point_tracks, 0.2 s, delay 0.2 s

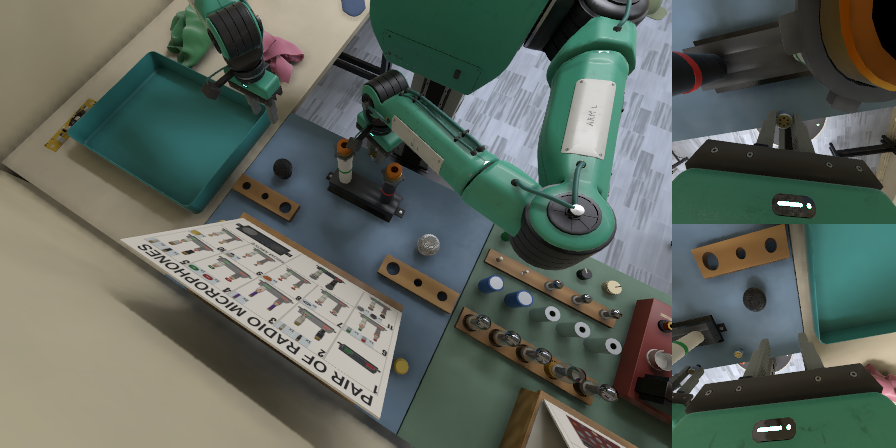R -170 -267 722, 3 34 94, -84 -50 21, 42. L 102 -180 777, 3 34 94, -61 -73 29, 22. Base. Camera 745, -4 -33 -94
0: (249.0, 71.4, 0.609)
1: (274.4, 117.4, 0.715)
2: (253.9, 106.4, 0.728)
10: (379.4, 123.3, 0.664)
11: (369.3, 148.2, 0.783)
12: (380.0, 159.1, 0.771)
base: (0.000, 0.000, 0.000)

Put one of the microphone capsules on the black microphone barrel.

0: (249.1, 71.4, 0.608)
1: (274.5, 117.4, 0.715)
2: (254.0, 106.4, 0.728)
10: (385.8, 102.8, 0.575)
11: (375.9, 137.5, 0.691)
12: (382.8, 142.8, 0.685)
